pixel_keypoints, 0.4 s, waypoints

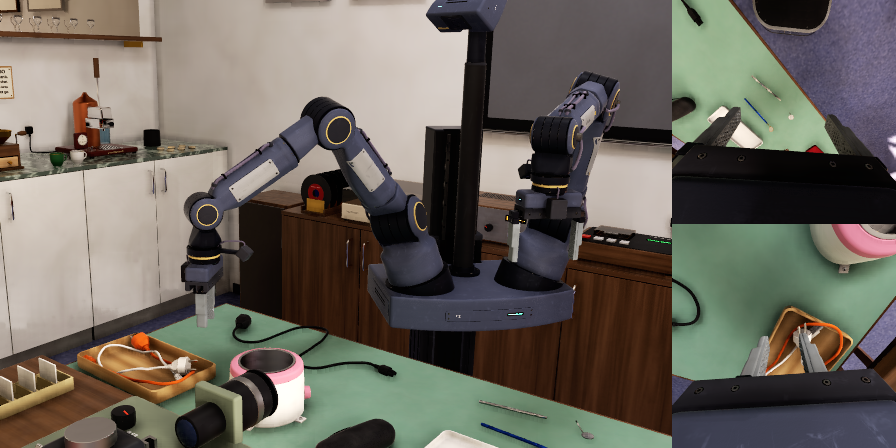R -268 191 1429, -2 97 23, -12 23 -97, 38. L 392 56 1312, -2 97 24, 99 -2 16, 110. Camera 657, 2 -97 -24

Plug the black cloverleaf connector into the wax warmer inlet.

R419555517411632512426645516 L710450500737541500672544500
